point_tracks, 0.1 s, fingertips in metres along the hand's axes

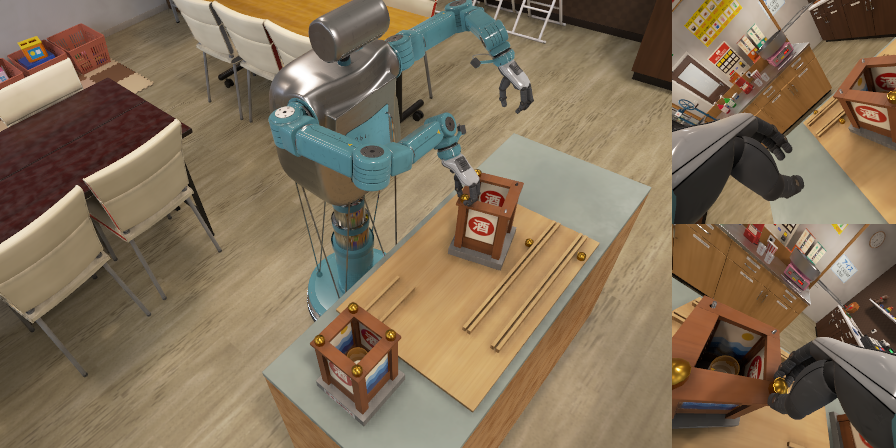R 371 -79 1468, 10 67 73, 53 59 -61, 18, tips 15 31 124, 24 64 125, 6 64 125. L 548 -368 1579, 9 69 72, -72 -45 52, 35, tips 15 -22 124, 24 -72 125, 6 -71 125. Base. Camera 2101, -10 -68 -73
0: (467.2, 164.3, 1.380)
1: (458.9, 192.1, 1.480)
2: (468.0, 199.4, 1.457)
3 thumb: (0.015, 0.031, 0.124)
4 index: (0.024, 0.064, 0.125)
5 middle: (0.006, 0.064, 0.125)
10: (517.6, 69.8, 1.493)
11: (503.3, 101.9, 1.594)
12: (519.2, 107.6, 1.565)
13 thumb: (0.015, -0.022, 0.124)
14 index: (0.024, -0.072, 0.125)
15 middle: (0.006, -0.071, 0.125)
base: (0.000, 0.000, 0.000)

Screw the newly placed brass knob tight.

0: (467.3, 164.2, 1.381)
1: (462.4, 193.0, 1.476)
2: (464.4, 198.5, 1.461)
3 thumb: (0.018, 0.043, 0.121)
4 index: (0.022, 0.058, 0.123)
5 middle: (0.006, 0.059, 0.123)
10: (517.7, 69.6, 1.493)
11: (503.3, 101.8, 1.593)
12: (519.2, 107.5, 1.565)
13 thumb: (0.016, -0.021, 0.124)
15 middle: (0.006, -0.072, 0.125)
